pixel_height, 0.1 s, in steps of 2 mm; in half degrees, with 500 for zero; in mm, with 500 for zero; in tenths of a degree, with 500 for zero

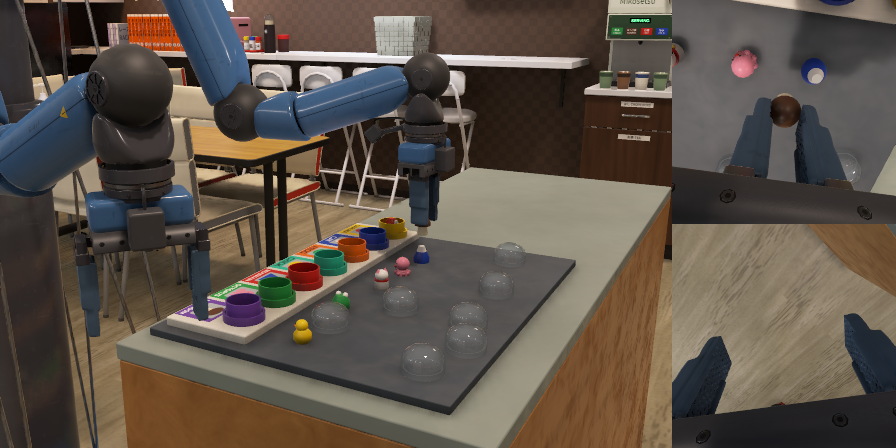R -189 287 701, 0 100 0, 93 0 38, 94. L 143 322 1202, 1 100 0, 55 0 84, 23. Base. Camera 1226, 0 27 96, 100 1 0

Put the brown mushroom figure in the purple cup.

R147311470 L400220452500500501499 B500500500
